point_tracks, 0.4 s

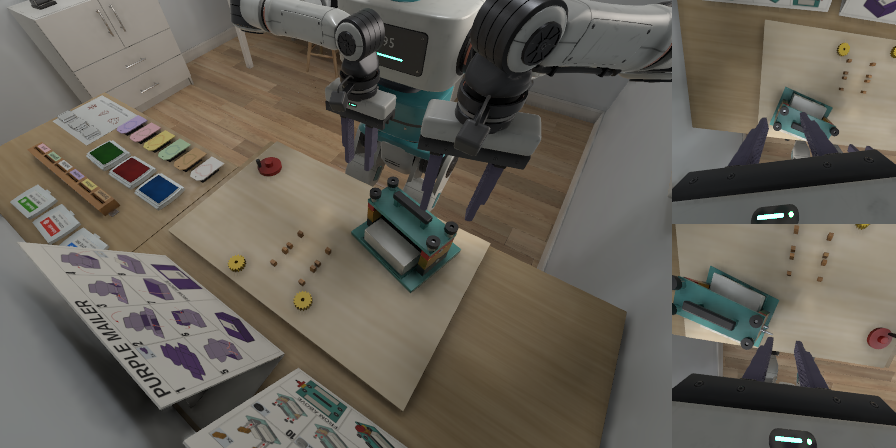R 52 -144 694, 6 59 81, -82 -43 38, 40. L 180 -29 495, 5 59 81, -94 -25 24, 60. Base. Camera 681, -5 -59 -81
0: (358.5, 112.0, 0.597)
1: (369.7, 163.7, 0.682)
2: (347.2, 154.3, 0.705)
10: (469.7, 145.8, 0.398)
11: (422.0, 198.8, 0.505)
12: (472.7, 210.8, 0.486)
base: (0.000, 0.000, 0.000)

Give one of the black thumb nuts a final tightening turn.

0: (359.8, 113.5, 0.595)
1: (370.9, 165.0, 0.680)
2: (348.2, 155.8, 0.702)
10: (471.1, 145.1, 0.396)
11: (423.2, 198.6, 0.503)
12: (474.3, 210.4, 0.484)
